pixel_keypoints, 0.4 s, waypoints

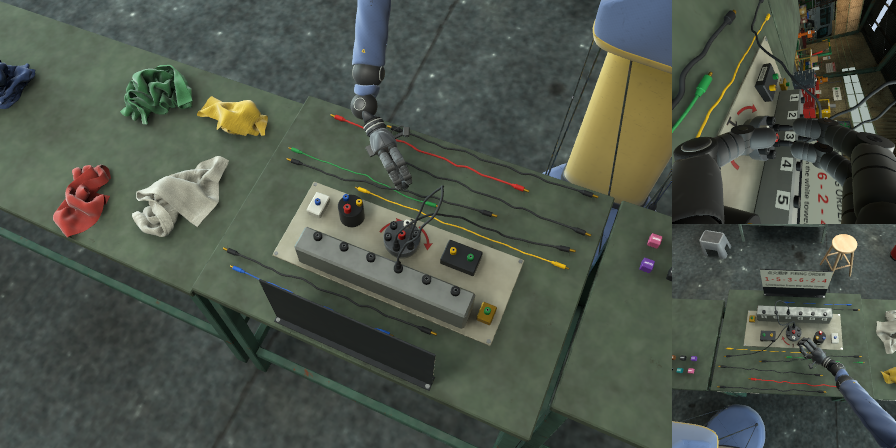R 192 -103 1886, 43 88 -19, -15 -14 -98, 17, tips 0 -21 159, 15 19 160, -15 19 160. Base. Camera 2623, -9 -47 -88

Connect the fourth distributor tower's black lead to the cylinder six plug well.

R576387486589448500598442498t500499500i500500500m500500500 B500500500
